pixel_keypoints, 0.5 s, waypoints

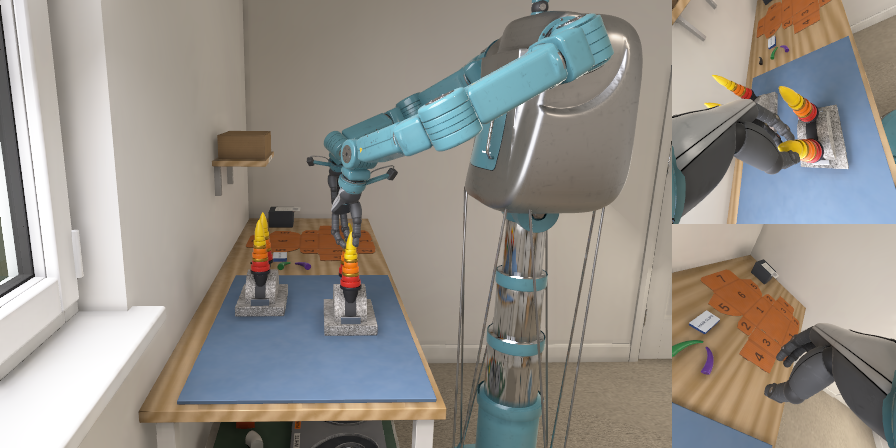R -3 -73 1746, -1 97 23, 8 -23 97, 40, tips 15 19 125, 24 74 126, 6 74 126. L 36 43 1285, 15 99 0, 56 -8 -83, 15, tips 16 -31 124, 24 -62 125, 3 -60 125. Base. Camera 573, 1 -97 -23

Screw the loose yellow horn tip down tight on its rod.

R499412500497469497499463503t500500500i500500500m500500500 L521450503513523505516523497t500466484i497518493m502517491 B500500500
